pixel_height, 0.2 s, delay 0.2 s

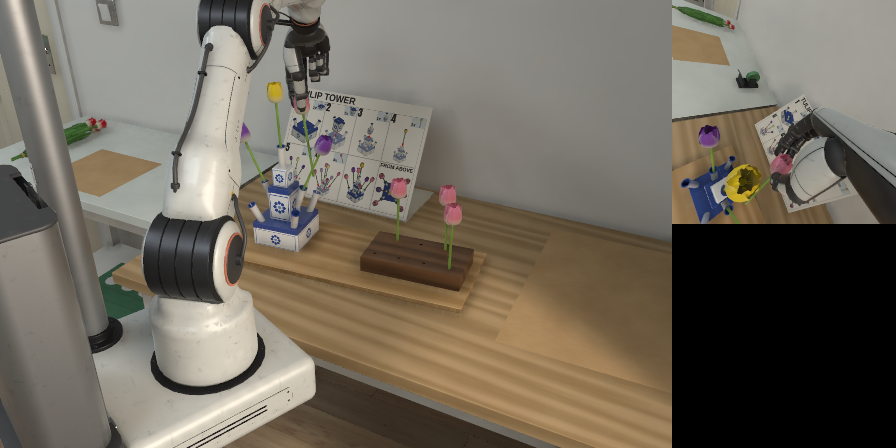R -96 512 1525, 4 99 -13, -11 13 98, 28, tips 21 42 176, 34 90 178, 9 92 178, -14 61 80, -31 59 72. Base. Camera 850, -1 49 87, 100 2 0

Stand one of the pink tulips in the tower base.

R270097327500500500485t501511498i499496499m499495498r500500500l501500501 B500500500
